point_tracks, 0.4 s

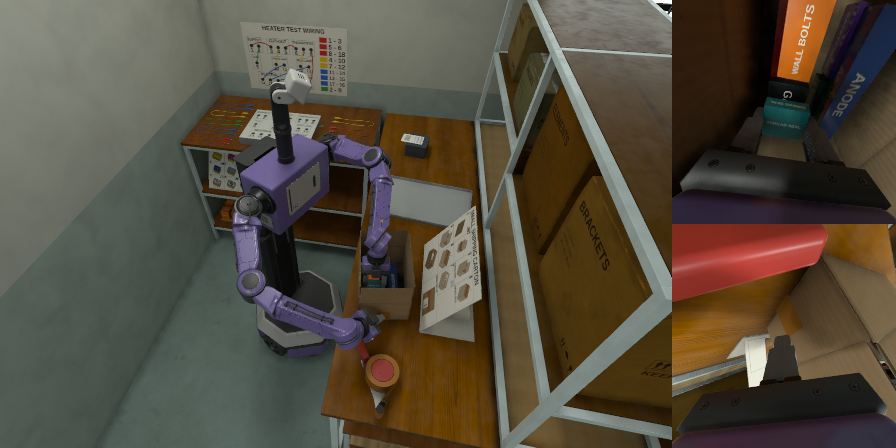R 152 330 1338, 58 -1 82, -55 -75 38, 0. L 140 226 1414, 0 83 56, 100 3 -5, 53. Base. Camera 1276, -1 -69 -72
0: (360.8, 326.0, 1.240)
1: (380.6, 320.6, 1.334)
2: (377.2, 315.7, 1.342)
10: (375.3, 259.4, 1.346)
11: (383.4, 285.2, 1.412)
12: (363.3, 284.4, 1.416)
base: (0.000, 0.000, 0.000)

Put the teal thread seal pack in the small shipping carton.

0: (360.8, 325.9, 1.240)
1: (380.6, 320.5, 1.335)
2: (377.2, 315.6, 1.342)
10: (374.8, 262.3, 1.360)
11: (382.1, 287.7, 1.425)
12: (363.8, 286.9, 1.429)
